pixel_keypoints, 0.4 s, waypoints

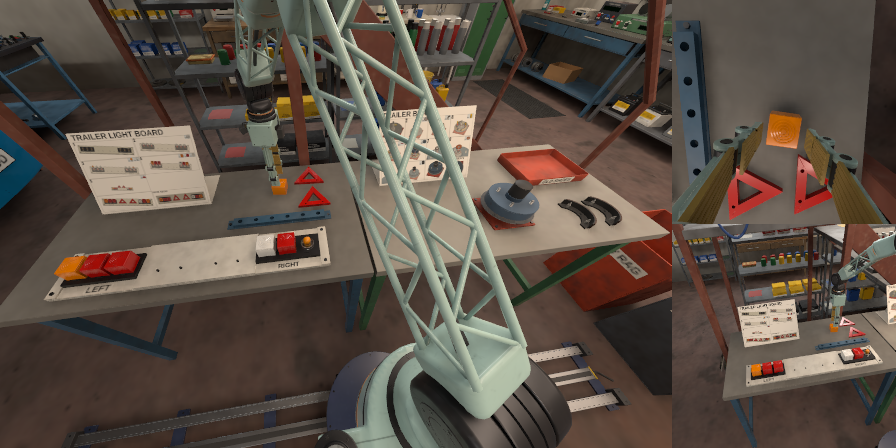R -245 -205 930, 0 64 77, 0 -77 64, 69. Base. Camera 675, 0 -63 -77

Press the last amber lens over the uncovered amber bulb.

R436400534441446533444426530 B500500500
